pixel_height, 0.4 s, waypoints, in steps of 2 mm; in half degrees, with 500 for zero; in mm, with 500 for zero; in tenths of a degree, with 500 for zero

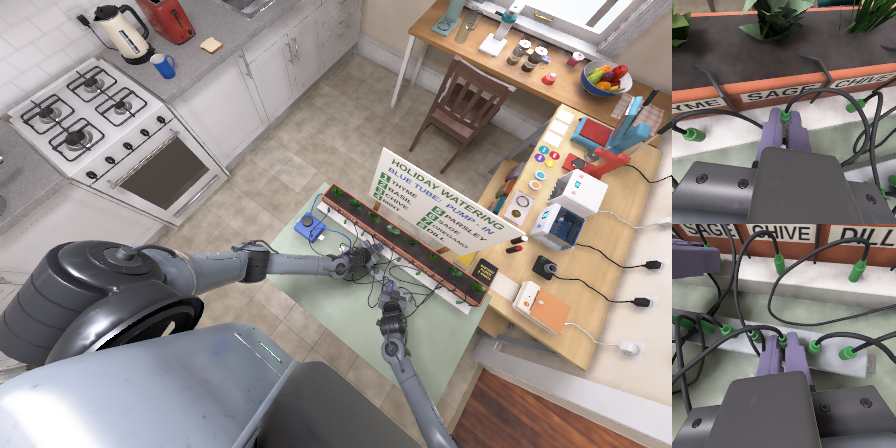R 229 952 52, 20 71 67, 96 0 -29, 9. L 186 947 209, 60 70 39, 55 0 -84, 9. Base. Camera 1892, 0 95 32, 100 0 0

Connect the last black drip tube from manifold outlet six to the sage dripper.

R389287459493499501491 L374249460497500507491 B500500500
